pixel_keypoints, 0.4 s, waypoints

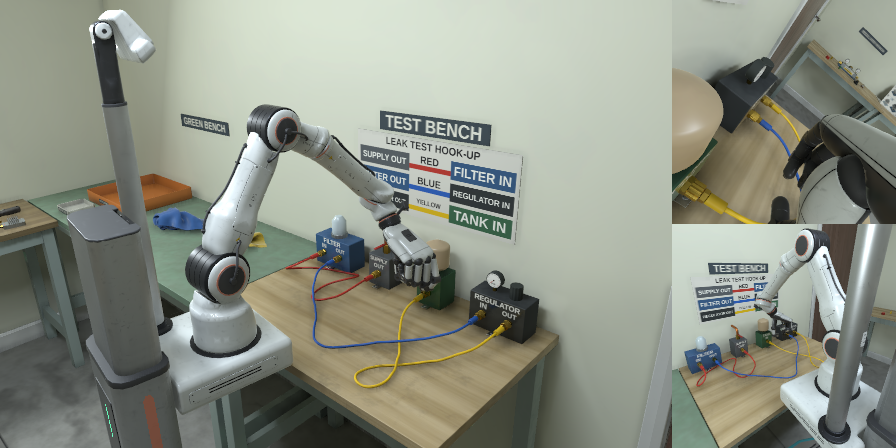R 225 186 1571, 1 94 34, 70 23 -67, 14, tips 24 42 155, 25 92 156, 9 62 105, -14 57 94, -31 56 85. Base. Camera 874, -3 -93 -37

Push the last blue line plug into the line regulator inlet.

R580541540575594538582598543t500500499i500500500m500500500r500500500l501500499 B500500500
